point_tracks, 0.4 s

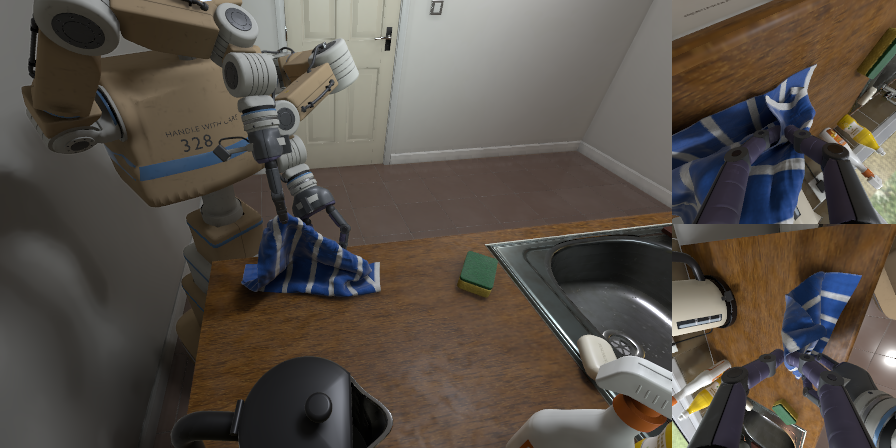R -96 -18 592, 19 95 24, -17 -21 96, 0, tips 0 -6 147, 0 8 148. L 4 62 689, 46 89 1, 85 -44 -31, 0, tips 0 8 147, 0 -7 148. Camera 540, 1 -78 -63
0: (265.8, 145.7, 0.563)
1: (281.9, 213.9, 0.583)
2: (281.7, 211.9, 0.602)
3: (0.000, -0.006, 0.147)
4: (0.000, 0.008, 0.148)
10: (310.5, 201.7, 0.688)
11: (341.1, 250.6, 0.686)
12: (333.1, 254.5, 0.692)
13: (0.000, 0.008, 0.147)
14: (0.000, -0.007, 0.148)

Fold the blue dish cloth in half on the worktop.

0: (262.5, 143.3, 0.558)
1: (278.8, 212.3, 0.578)
2: (278.7, 210.3, 0.597)
3: (0.000, 0.009, 0.140)
4: (0.000, -0.015, 0.137)
10: (314.1, 194.4, 0.674)
11: (344.3, 245.0, 0.668)
12: (336.4, 248.6, 0.677)
13: (0.000, -0.020, 0.129)
14: (0.000, 0.034, 0.118)
